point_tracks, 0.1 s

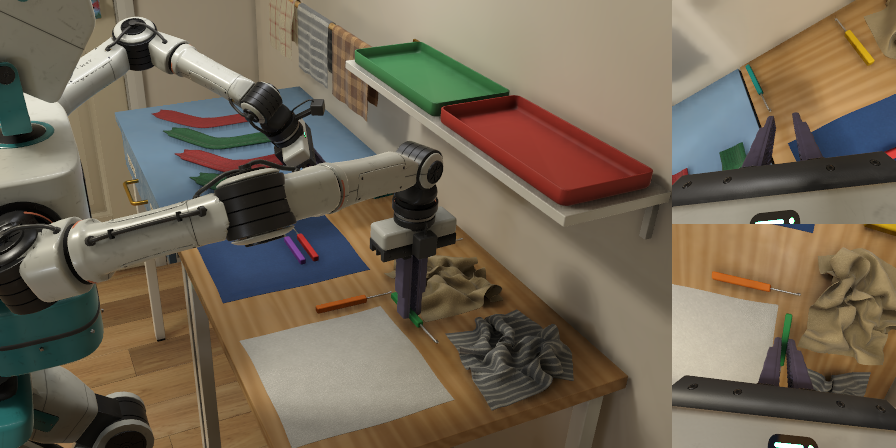R 120 137 1246, 0 86 50, 91 -21 37, 10. L 1 -70 1565, 54 61 58, 11 63 -76, 30. Base. Camera 1554, 0 -87 -50
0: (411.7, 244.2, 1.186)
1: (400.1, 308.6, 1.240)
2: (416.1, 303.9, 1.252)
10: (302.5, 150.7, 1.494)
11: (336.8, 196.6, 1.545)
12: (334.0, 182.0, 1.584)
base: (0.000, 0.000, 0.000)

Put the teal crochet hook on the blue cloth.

0: (411.8, 244.1, 1.186)
1: (400.9, 308.4, 1.241)
2: (415.6, 304.1, 1.251)
10: (306.1, 150.6, 1.508)
11: (344.2, 193.0, 1.558)
12: (338.5, 179.0, 1.599)
